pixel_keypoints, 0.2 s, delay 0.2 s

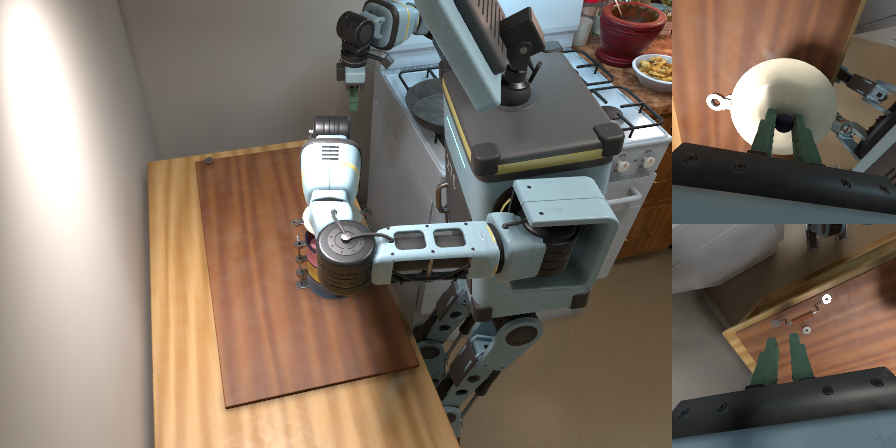R 46 -319 1546, -1 73 69, 3 69 -73, 15. L -8 -29 1297, 0 73 69, 97 -15 16, 21. Base. Camera 1097, 0 -72 -69

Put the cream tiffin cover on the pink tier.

R517258500 L496422494503484494489487495 B500500500
